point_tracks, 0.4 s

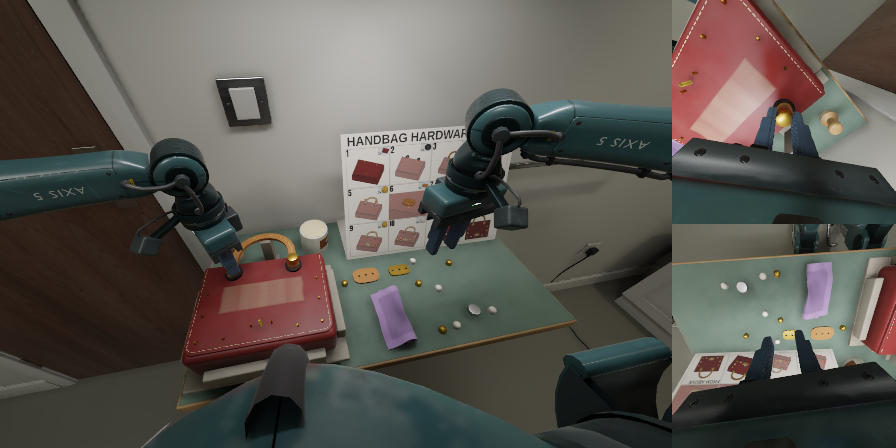R 187 35 415, 0 74 68, -94 24 -26, 30. L -206 78 452, 0 73 68, -68 -50 54, 21. Base. Head -10 43. Camera 481, 0 -73 -68
0: (466.3, 185.6, 0.334)
1: (452.3, 239.2, 0.421)
2: (429.2, 246.6, 0.409)
10: (204.4, 216.7, 0.370)
11: (223.8, 257.2, 0.463)
12: (233.0, 269.9, 0.440)
base: (0.000, 0.000, 0.000)
head: (-0.176, 0.751)

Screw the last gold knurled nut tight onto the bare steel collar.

10: (204.6, 217.3, 0.370)
11: (217.4, 258.9, 0.461)
12: (239.9, 268.7, 0.444)
